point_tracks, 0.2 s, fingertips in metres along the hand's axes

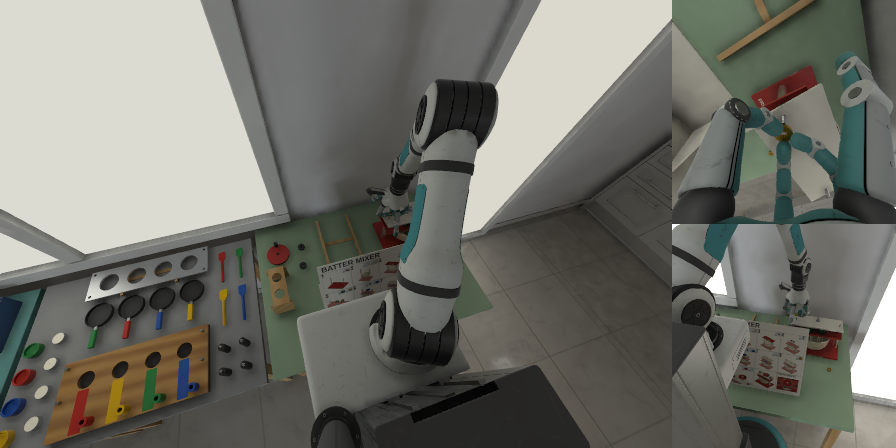R 220 -40 997, 0 55 84, 91 -35 23, 16, tips 0 -16 132, 89 -29 145, 10 13 132, -10 13 132, -89 -29 145. Base. Camera 1794, 0 -56 -83
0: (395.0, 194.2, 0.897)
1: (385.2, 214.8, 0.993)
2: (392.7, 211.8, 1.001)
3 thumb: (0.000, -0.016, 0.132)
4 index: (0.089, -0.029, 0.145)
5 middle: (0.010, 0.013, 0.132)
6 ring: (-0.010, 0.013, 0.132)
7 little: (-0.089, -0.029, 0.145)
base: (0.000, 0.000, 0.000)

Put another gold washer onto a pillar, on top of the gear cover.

0: (394.5, 195.3, 0.901)
1: (386.4, 215.0, 0.999)
2: (390.9, 213.3, 1.004)
3 thumb: (0.000, -0.005, 0.123)
4 index: (0.090, -0.029, 0.145)
5 middle: (0.004, 0.004, 0.125)
6 ring: (-0.003, 0.004, 0.124)
